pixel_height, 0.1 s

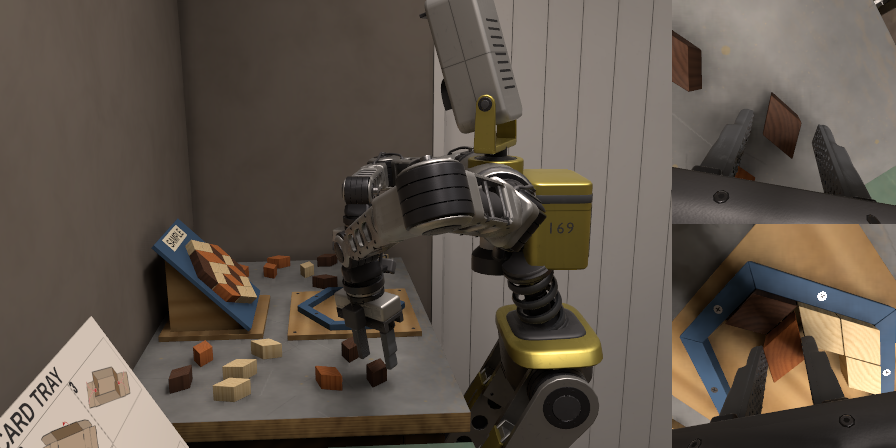R 43 477 1472, 0 100 1, 88 0 -47, 32. L 60 492 1104, 15 98 14, 69 -1 -72, 54. Base. Camera 538, -1 23 97, 100 2 0

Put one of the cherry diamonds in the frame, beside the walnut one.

R361283054500500500497 L376358039500500500500 B500500500
